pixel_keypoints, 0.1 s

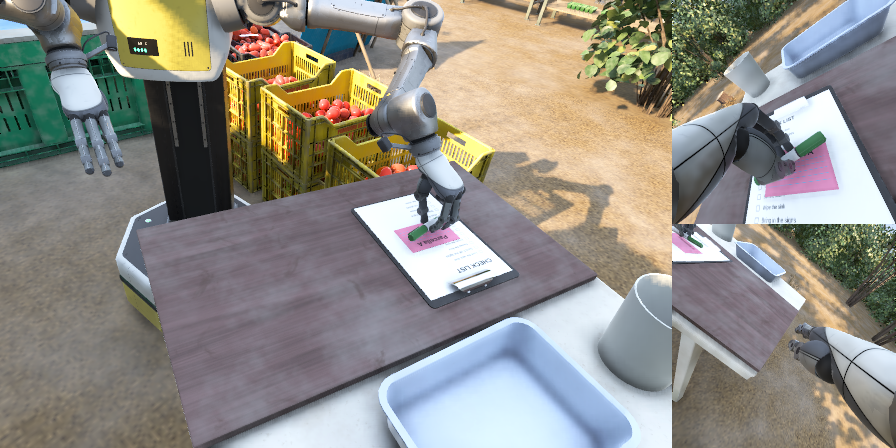R -447 -144 851, -9 77 63, 52 58 -63, 40, tips 30 104 102, 29 155 104, 5 166 110, -19 156 105. L 200 -5 936, -9 77 63, -71 -49 50, 11, tips 16 -37 134, 25 -64 135, 7 -64 135, -11 -46 60. Camera 635, 9 -77 -63

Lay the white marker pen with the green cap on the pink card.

R252298500266377498272397502t500500500i500501500m500499501 L606433518589499513597506519t498490497i499505498m499505498r500500500
